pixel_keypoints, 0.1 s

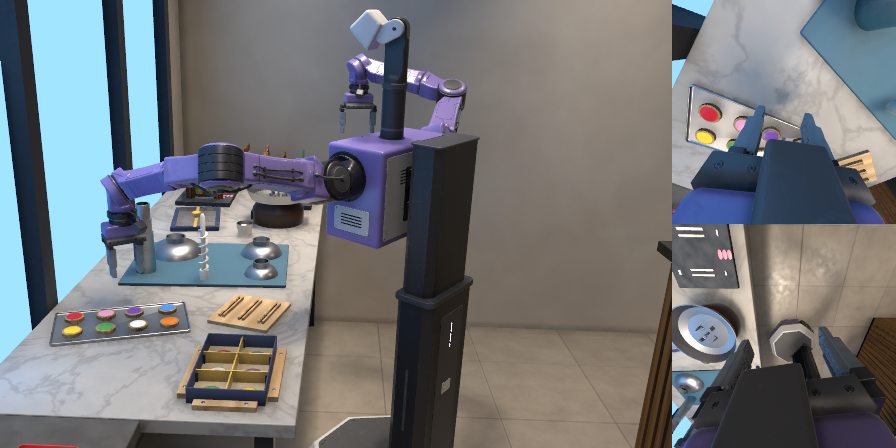R 74 -330 2353, -3 95 31, 98 -2 18, 94. L -515 112 1663, -3 95 31, 84 -15 52, 53. Base. Camera 723, 3 -95 -31

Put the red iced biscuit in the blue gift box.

R522306500 L259519462278584466248595461 B500500500
